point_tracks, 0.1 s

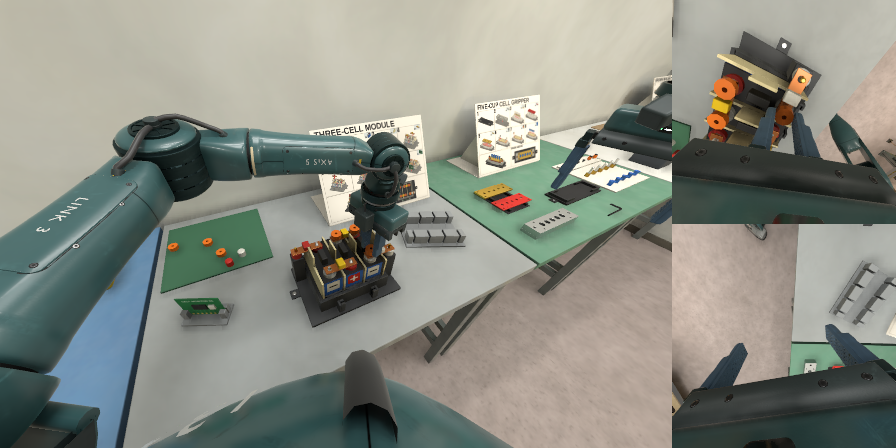R 427 -44 355, 1 76 65, -63 -51 59, 110. L 78 49 495, 0 76 65, 62 52 -59, 24. Base. Camera 497, 0 -75 -66
0: (680.5, 113.5, 0.277)
1: (666.4, 215.0, 0.316)
2: (555.1, 179.0, 0.393)
10: (377.4, 200.7, 0.417)
11: (377.7, 251.3, 0.482)
12: (363.4, 239.7, 0.508)
base: (0.000, 0.000, 0.000)

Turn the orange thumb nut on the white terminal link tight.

0: (680.4, 113.7, 0.277)
1: (666.3, 215.1, 0.317)
2: (555.1, 179.1, 0.394)
10: (377.5, 200.8, 0.417)
11: (372.8, 251.2, 0.482)
12: (369.0, 239.8, 0.508)
